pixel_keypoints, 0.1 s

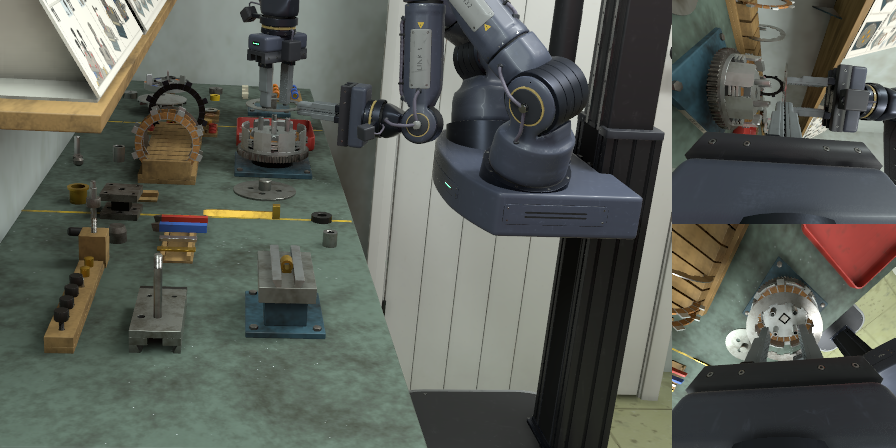R -113 -234 1791, -7 94 33, 65 -21 73, 40. L -58 -214 1780, -95 -16 27, 6 -94 -33, 1. Base. Camera 507, 7 -94 -33

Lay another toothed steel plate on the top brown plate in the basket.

R442218501427317501450311501 L530339500468320501468333500 B500500500
